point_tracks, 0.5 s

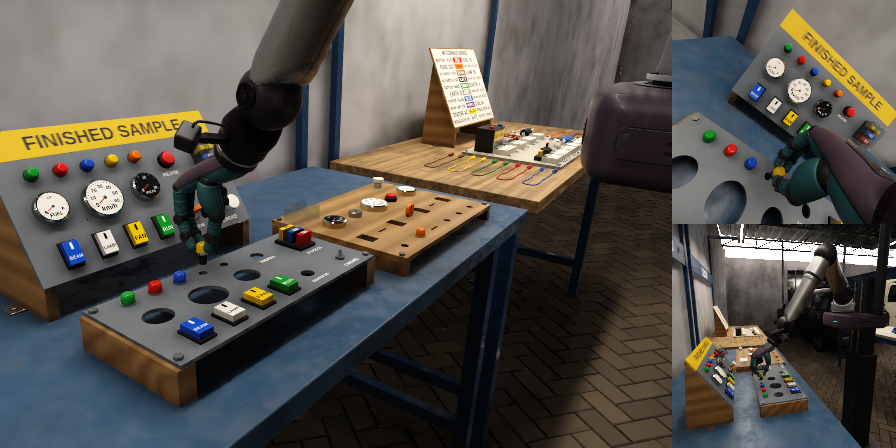R -186 25 730, -4 94 33, -82 -22 53, 9, tips 15 34 124, 24 58 126, 6 58 126, -10 43 56, -22 42 51. Base. Camera 335, 4 -94 -33
0: (196.8, 156.2, 0.690)
1: (208.3, 243.7, 0.722)
2: (193.9, 238.6, 0.738)
3: (0.015, 0.034, 0.124)
4: (0.024, 0.058, 0.126)
5: (0.006, 0.058, 0.126)
6: (-0.010, 0.043, 0.056)
7: (-0.022, 0.042, 0.051)
base: (0.000, 0.000, 0.000)

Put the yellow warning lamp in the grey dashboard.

0: (197.2, 170.2, 0.695)
1: (206.3, 255.3, 0.731)
2: (196.6, 251.5, 0.741)
3: (0.015, 0.044, 0.121)
4: (0.022, 0.052, 0.124)
5: (0.006, 0.053, 0.123)
6: (-0.011, 0.042, 0.056)
7: (-0.021, 0.041, 0.052)
